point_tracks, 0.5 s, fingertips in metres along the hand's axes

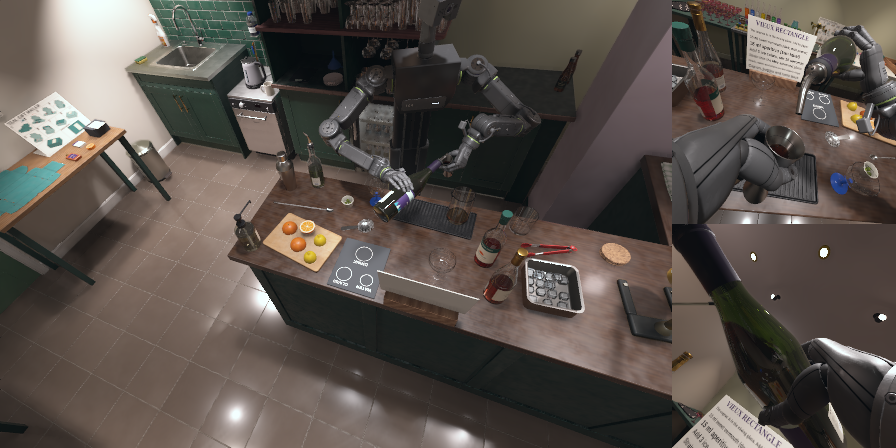R 250 -107 1099, 37 87 -33, 1 -36 -93, 64, tips 14 3 105, 17 81 104, 3 80 105, -10 80 103, -24 80 90. L 420 -233 1241, -66 21 72, -1 -96 28, 5, tips 12 -28 104, 19 -47 105, 5 -43 104, -9 -35 47, -18 -35 43. Base. Camera 1141, -10 -61 -79
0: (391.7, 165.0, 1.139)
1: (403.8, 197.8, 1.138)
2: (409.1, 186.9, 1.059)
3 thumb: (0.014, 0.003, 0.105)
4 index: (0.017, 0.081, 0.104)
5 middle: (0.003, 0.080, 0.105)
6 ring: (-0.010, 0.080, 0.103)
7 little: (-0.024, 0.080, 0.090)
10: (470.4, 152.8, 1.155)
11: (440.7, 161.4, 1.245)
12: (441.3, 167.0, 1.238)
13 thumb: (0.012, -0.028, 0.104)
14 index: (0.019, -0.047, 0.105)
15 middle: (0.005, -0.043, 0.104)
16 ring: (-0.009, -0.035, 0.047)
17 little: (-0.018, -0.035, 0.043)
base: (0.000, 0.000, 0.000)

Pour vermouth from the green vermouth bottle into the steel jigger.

0: (391.1, 166.5, 1.145)
1: (404.2, 198.1, 1.140)
2: (407.9, 190.0, 1.074)
3 thumb: (0.016, 0.063, 0.083)
4 index: (0.018, 0.063, 0.106)
5 middle: (0.004, 0.057, 0.102)
6 ring: (-0.010, 0.070, 0.102)
10: (470.4, 152.5, 1.156)
11: (440.8, 161.6, 1.245)
12: (441.3, 166.2, 1.239)
13 thumb: (0.014, -0.037, 0.101)
14 index: (0.019, -0.041, 0.103)
15 middle: (0.005, -0.041, 0.102)
16 ring: (-0.009, -0.036, 0.047)
